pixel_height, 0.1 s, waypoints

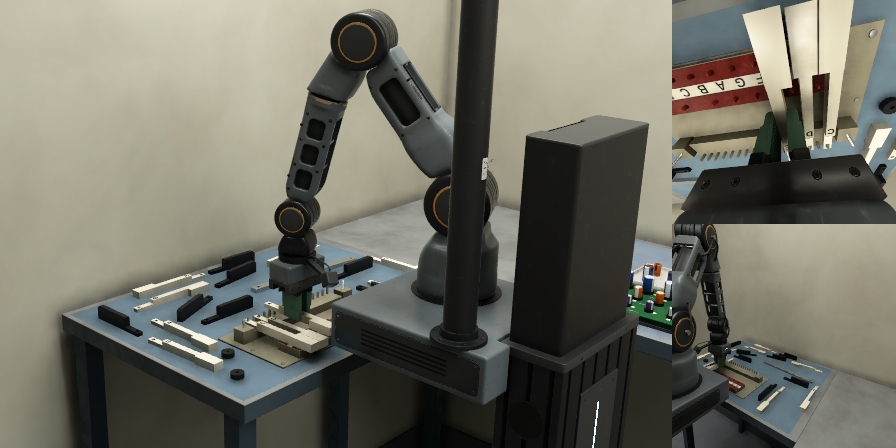R -61 679 1608, 0 100 1, -67 1 -74, 12. Base. Camera 735, 1 30 95, 100 -2 0

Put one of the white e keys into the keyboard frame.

R296312051499501500488 B499500500
